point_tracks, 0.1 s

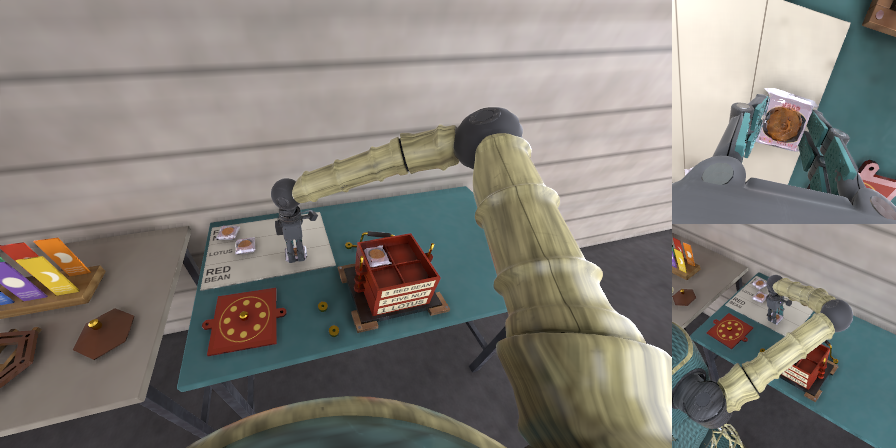R -136 90 859, 0 75 67, 20 65 -73, 51. Base. Head -10 41. Camera 694, 0 -75 -66
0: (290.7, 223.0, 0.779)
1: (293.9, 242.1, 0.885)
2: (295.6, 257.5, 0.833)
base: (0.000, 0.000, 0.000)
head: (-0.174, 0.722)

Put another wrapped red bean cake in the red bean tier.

0: (292.9, 213.6, 0.752)
1: (295.1, 234.8, 0.856)
2: (299.2, 249.4, 0.807)
head: (-0.171, 0.722)
